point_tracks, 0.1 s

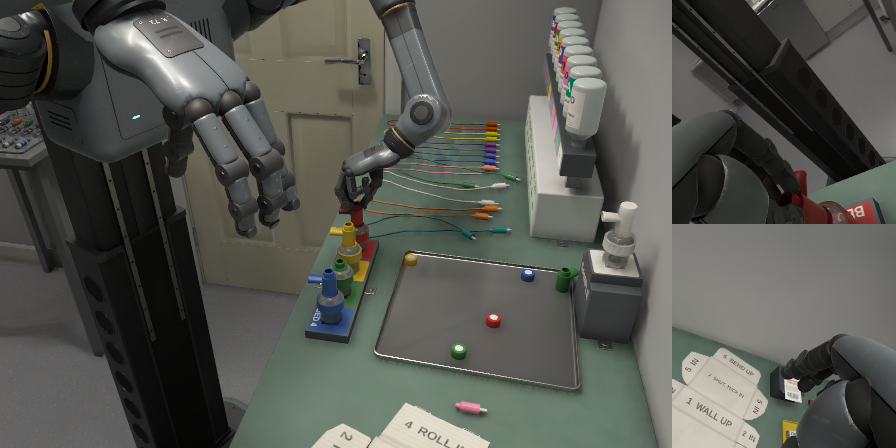R -91 -34 478, 4 84 53, 79 30 -53, 96, tips 17 -13 122, 29 106 123, 6 107 125, -18 107 121. L 45 -45 1188, -9 87 48, 99 5 10, 9, tips 18 -36 123, 25 -61 125, 6 -62 125, -14 -43 56. Base. Camera 729, -4 -85 -53
0: (197.9, 28.8, 0.414)
1: (175.6, 162.7, 0.509)
2: (275.2, 200.3, 0.447)
3: (0.017, -0.013, 0.122)
4: (0.029, 0.106, 0.123)
5: (0.006, 0.107, 0.125)
6: (-0.018, 0.107, 0.121)
10: (364.1, 144.8, 1.130)
11: (364.4, 201.1, 1.189)
12: (350.1, 200.4, 1.187)
13: (0.018, -0.036, 0.123)
14: (0.025, -0.061, 0.125)
15: (0.006, -0.062, 0.125)
16: (-0.014, -0.043, 0.056)
base: (0.000, 0.000, 0.000)

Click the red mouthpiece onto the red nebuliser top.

0: (200.6, 28.8, 0.414)
1: (177.6, 162.6, 0.509)
2: (277.5, 200.3, 0.448)
10: (364.2, 150.1, 1.138)
11: (362.3, 205.7, 1.196)
12: (352.5, 205.2, 1.194)
13: (0.021, -0.065, 0.109)
14: (0.024, -0.045, 0.119)
15: (0.006, -0.046, 0.117)
